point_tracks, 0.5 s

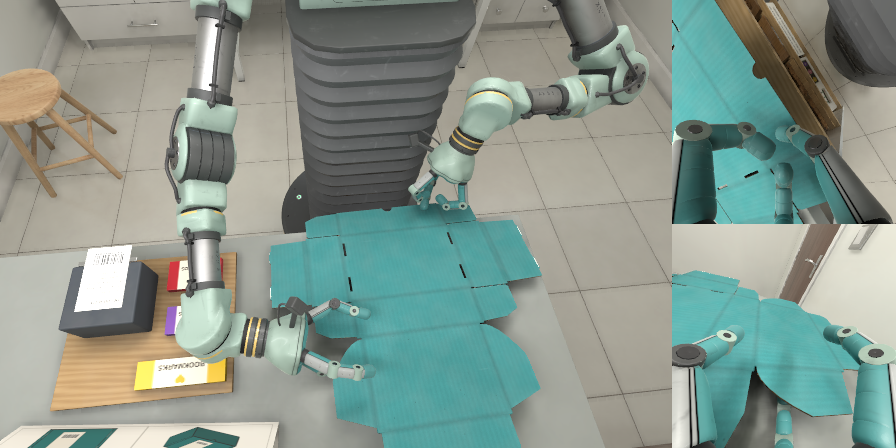R 37 204 592, 98 17 12, -11 92 -38, 100, tips 0 -58 147, 50 29 147, -51 29 147. L 194 -42 803, -33 71 62, -2 -66 75, 11, tips 0 -2 145, 16 -9 109, -16 -10 108. Base. Camera 697, 1 -46 -89
0: (283.9, 340.1, 0.578)
1: (361.5, 312.2, 0.615)
2: (354.8, 390.7, 0.570)
3: (0.000, -0.058, 0.147)
4: (0.050, 0.029, 0.147)
5: (-0.051, 0.029, 0.147)
10: (453.0, 158.4, 0.728)
11: (422.5, 199.3, 0.814)
12: (425.4, 208.1, 0.792)
13: (0.000, -0.002, 0.145)
14: (0.016, -0.009, 0.109)
15: (-0.016, -0.010, 0.108)
base: (0.000, 0.000, 0.000)

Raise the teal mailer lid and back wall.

0: (304.5, 335.0, 0.577)
1: (380.6, 307.5, 0.616)
2: (376.2, 385.7, 0.566)
4: (0.050, 0.028, 0.147)
5: (-0.050, 0.029, 0.147)
10: (455.3, 158.7, 0.697)
11: (424.1, 205.4, 0.773)
12: (428.7, 214.0, 0.748)
13: (0.000, 0.003, 0.148)
14: (0.016, -0.010, 0.109)
